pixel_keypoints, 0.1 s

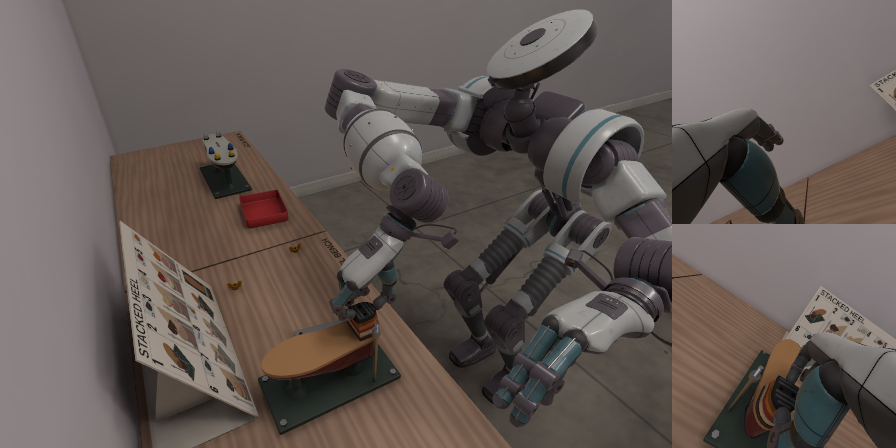R 54 173 823, -2 85 53, -89 22 -39, 25, tips 24 28 133, 25 90 136, 9 56 78. L 246 217 526, -47 87 13, 65 24 72, 119, tips 21 14 152, 30 -130 154, 6 -130 154. Base. Camera 761, -3 -83 -56

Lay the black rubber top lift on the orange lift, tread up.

R530561505533629501519636508t500506498i501494498m500500500 L745636500t500500500i500500500m500500500 B500500500
